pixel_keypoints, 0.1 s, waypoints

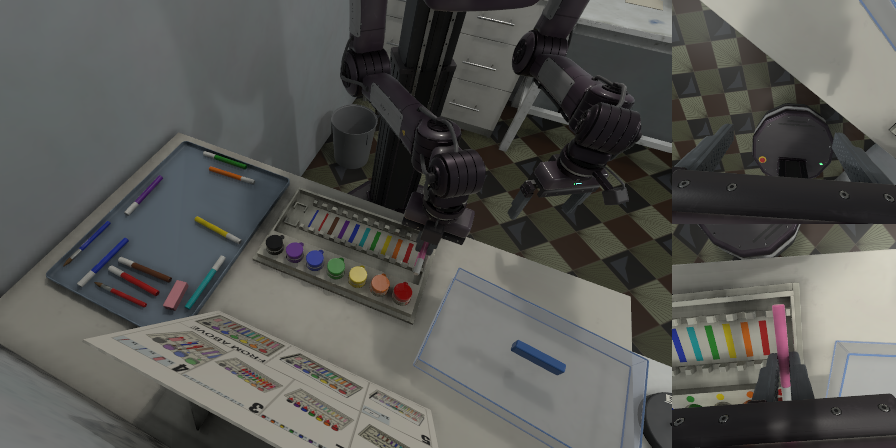R 177 44 710, -2 58 82, 92 33 -21, 11. L 419 -30 732, -2 57 82, -99 10 -10, 110. Base. Camera 670, 2 -58 -82

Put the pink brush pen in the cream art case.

R603476507582530502592535505 L736415500673482500732472500 B500500500
